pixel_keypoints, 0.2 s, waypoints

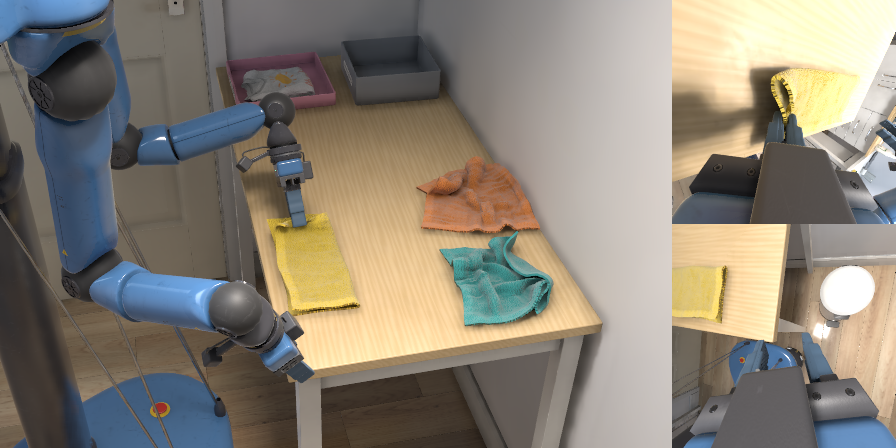R -65 218 1405, 33 45 83, 49 67 -56, 50. L -76 -7 1767, 19 98 7, 15 4 -99, 7. Base. Camera 1093, 0 -80 -60

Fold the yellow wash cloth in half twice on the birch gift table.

R429662500 L450409511461496510461496507 B500500500
